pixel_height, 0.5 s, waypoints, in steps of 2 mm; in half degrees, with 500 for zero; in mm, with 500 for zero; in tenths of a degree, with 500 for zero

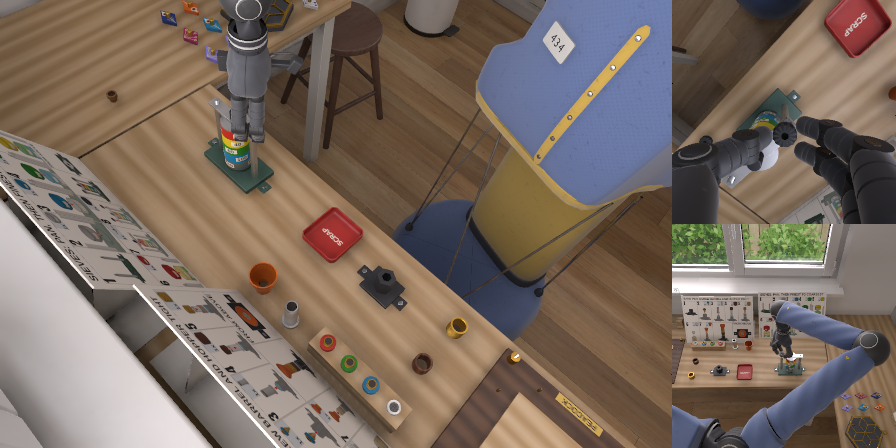R -79 699 629, 0 100 0, -3 0 -100, 24, tips 0 -24 177, 15 22 178, -15 23 178. Base. Camera 1621, 9 85 51, 99 -11 0

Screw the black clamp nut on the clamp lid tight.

R251121461500394499501t500500500i500501500m500500500 B500500500
